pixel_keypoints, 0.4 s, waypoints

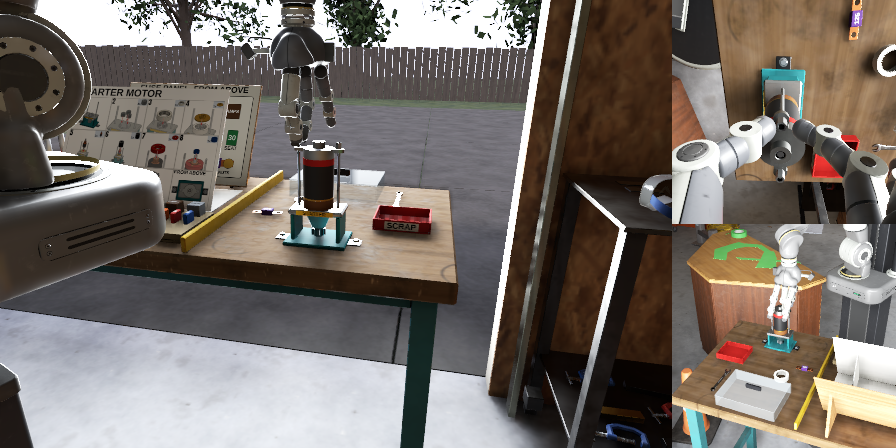R -67 -170 823, -1 94 34, 23 -32 92, 15, tips 0 -20 176, 30 120 161, 0 18 178, -30 118 163. Base. Camera 329, 1 -94 -34

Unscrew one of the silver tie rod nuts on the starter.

R462257500453362508473360492t500500500i500504496m500500500r500507495 B500500500
